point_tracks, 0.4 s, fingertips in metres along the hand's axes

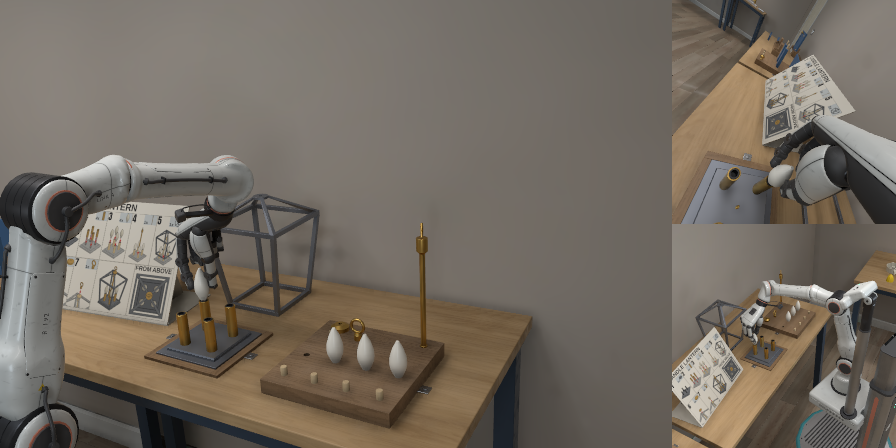R -309 131 1495, 5 95 31, -66 -20 72, 0, tips 3 51 176, 40 83 178, 9 63 99, -14 58 88, -31 57 79. Base. Camera 680, -6 -95 -31
0: (194.1, 230.5, 1.458)
1: (202.6, 281.2, 1.488)
2: (198.0, 278.9, 1.502)
3 thumb: (0.003, 0.051, 0.176)
4 index: (0.040, 0.083, 0.178)
5 middle: (0.009, 0.063, 0.099)
6 ring: (-0.014, 0.058, 0.088)
7 little: (-0.031, 0.057, 0.079)
base: (0.000, 0.000, 0.000)

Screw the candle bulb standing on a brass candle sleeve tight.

0: (194.2, 230.6, 1.458)
1: (202.6, 281.3, 1.488)
2: (198.1, 279.0, 1.502)
3 thumb: (0.019, 0.056, 0.174)
4 index: (0.030, 0.076, 0.175)
5 middle: (0.009, 0.062, 0.099)
6 ring: (-0.014, 0.058, 0.089)
7 little: (-0.030, 0.057, 0.079)
